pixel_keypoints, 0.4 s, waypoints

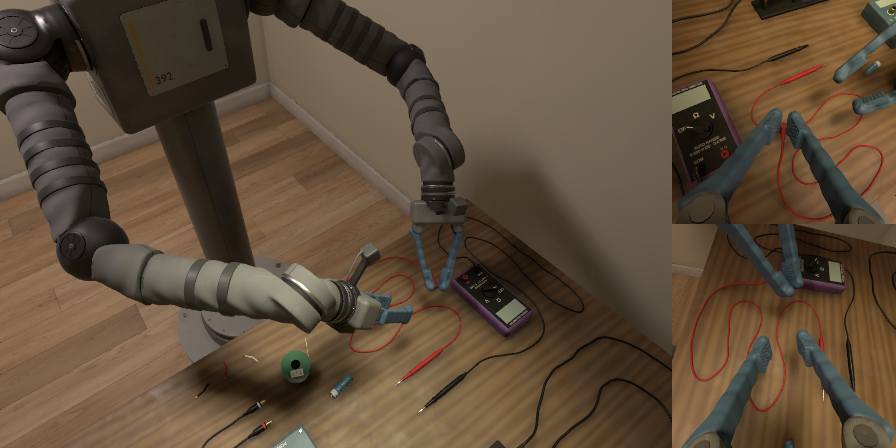R 106 155 807, 63 20 75, 69 31 -66, 34. L 195 116 854, 1 100 10, -100 1 2, 6. Camera 798, -1 -66 -75

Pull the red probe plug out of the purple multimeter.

R495652502521632506541663515 L590521487569608493579613488
